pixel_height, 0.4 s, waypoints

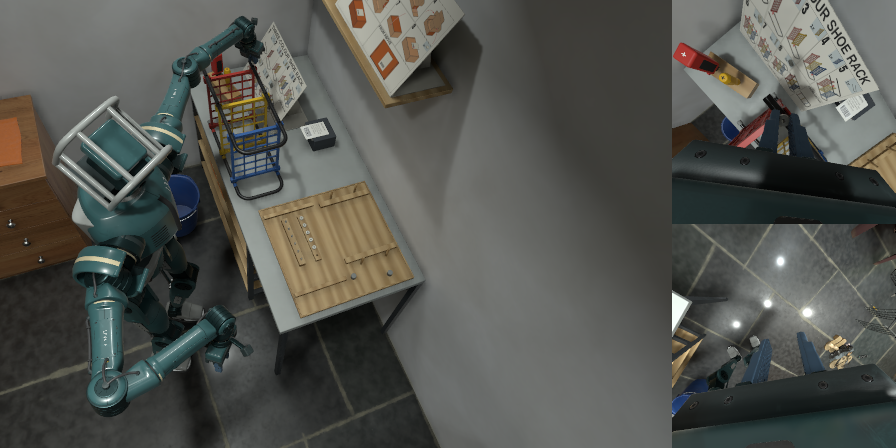R -121 1488 376, -1 96 -27, -28 -26 -93, 36. L -131 1482 1597, 13 96 26, 89 0 -46, 14. Base. Camera 1854, 12 86 50, 99 -14 0

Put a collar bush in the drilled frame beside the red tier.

R221361366 L252060365500500500486 B500500500
